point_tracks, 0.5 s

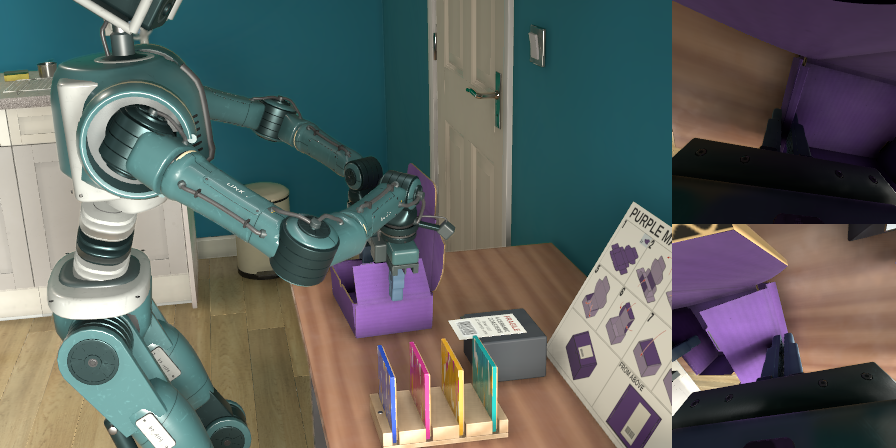R 108 123 1703, 0 86 51, 20 50 -84, 4. L 63 97 1933, 4 95 32, 20 31 -93, 9. Base. Camera 1520, -5 -95 -32
0: (397.1, 234.1, 1.642)
1: (393.3, 287.2, 1.713)
2: (396.7, 294.5, 1.693)
10: (363.9, 215.0, 1.895)
11: (367.3, 273.0, 1.920)
12: (364.1, 268.0, 1.947)
base: (0.000, 0.000, 0.000)

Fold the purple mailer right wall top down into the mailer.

0: (392.9, 222.3, 1.668)
1: (389.2, 275.4, 1.743)
2: (397.5, 290.0, 1.689)
10: (363.1, 219.6, 1.899)
11: (366.0, 276.7, 1.928)
12: (363.7, 273.1, 1.947)
